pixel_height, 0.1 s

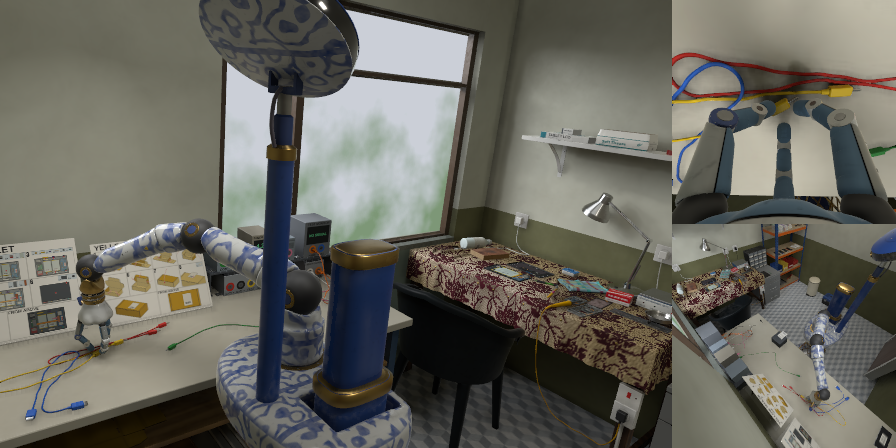R -632 789 1330, 3 100 6, 94 -5 33, 24, tips 0 -20 146, 18 11 147, -18 10 147. Base. Camera 818, 2 26 97, 100 -9 0

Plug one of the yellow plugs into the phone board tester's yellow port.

R097347021501501501500t500500500i500500500m500500500 B500500500
